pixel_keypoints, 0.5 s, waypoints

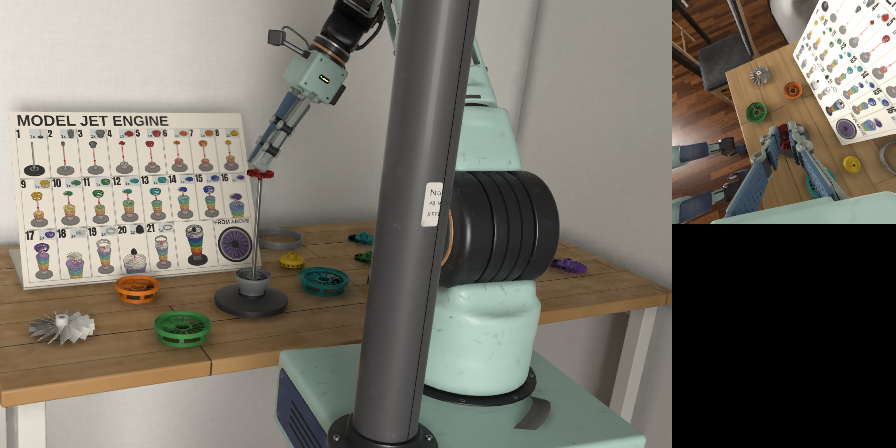R -117 -108 1273, -55 83 9, -32 -31 89, 16. Base. Camera 1300, 10 -95 -30

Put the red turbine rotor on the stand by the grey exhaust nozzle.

R461407526422501532420496521
